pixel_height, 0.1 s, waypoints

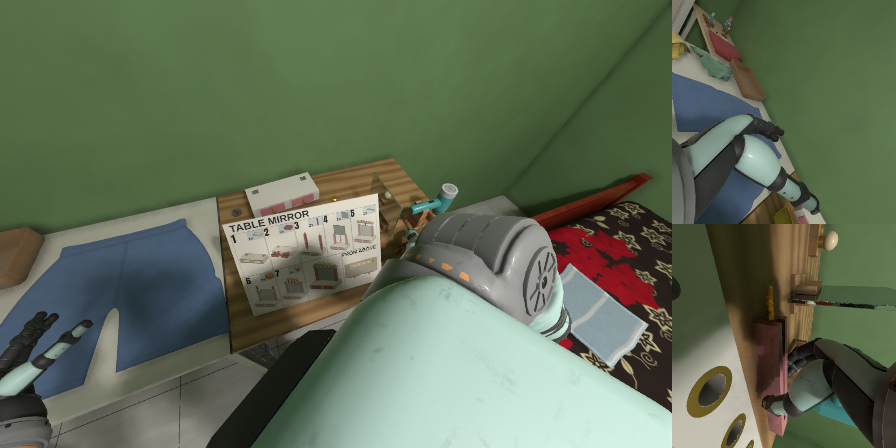R 337 694 468, 65 71 26, -37 0 93, 37, tips 13 14 104, 18 64 105, 3 65 105. L -374 349 84, 17 -1 98, 94 -29 -17, 81, tips 13 10 103, 18 -89 104, 3 -89 105. Base. Head -51 50. Camera 712, 3 79 62, 100 -4 0

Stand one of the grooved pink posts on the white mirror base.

R418241018500500501499t500500500i500500500m500500500 L061322363 B500500500
